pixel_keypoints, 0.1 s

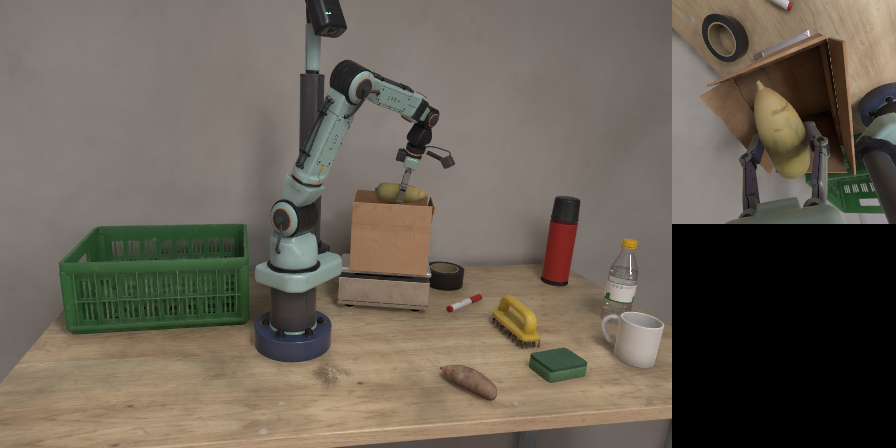R 164 -78 1204, -20 83 52, -23 48 -85, 49. Camera 543, 3 -96 -27

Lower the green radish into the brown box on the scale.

R573427525561481518559496533
